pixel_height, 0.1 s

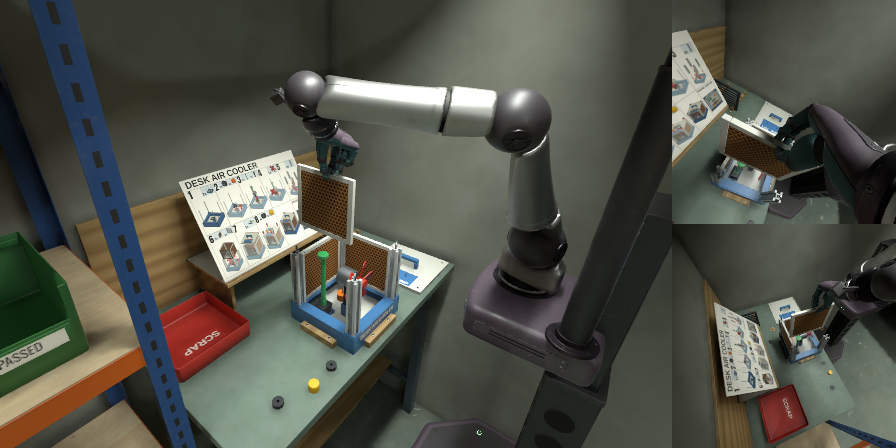R -12 274 797, -10 98 18, 64 -8 77, 5, tips 15 36 124, 23 56 126, 7 56 125, -10 42 56, -22 42 51. Base. Camera 735, 0 46 89, 100 -1 0

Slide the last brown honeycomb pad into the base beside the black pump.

R328194423500501501495t502514495i498492497m499493497r500499500l500500500 B500500500
